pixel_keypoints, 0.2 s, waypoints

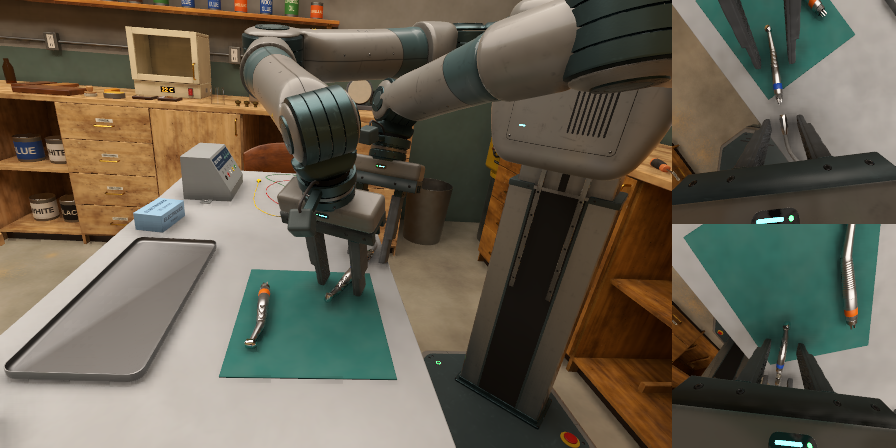R 8 85 574, 9 73 68, -90 -23 37, 48. L 58 49 677, -18 97 16, -90 -23 37, 48. Camera 319, 7 -92 -39

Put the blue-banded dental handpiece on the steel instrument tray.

R496495500 L544436496
